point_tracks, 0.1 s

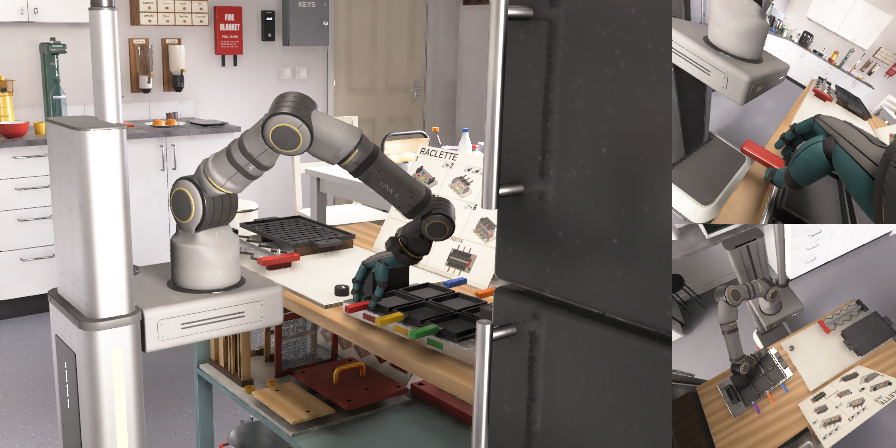R 57 144 1619, -29 95 6, -56 -22 80, 26, tips 12 20 104, 20 59 105, 6 59 105. Base. Camera 1409, 0 -98 -22
0: (383.9, 238.7, 1.612)
1: (372.2, 302.7, 1.601)
2: (357.9, 295.5, 1.638)
3: (0.012, 0.020, 0.104)
4: (0.020, 0.059, 0.105)
5: (0.006, 0.059, 0.105)
base: (0.000, 0.000, 0.000)

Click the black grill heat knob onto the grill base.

0: (384.0, 223.9, 1.606)
1: (372.4, 288.1, 1.594)
2: (357.9, 281.2, 1.631)
5: (0.006, 0.058, 0.105)
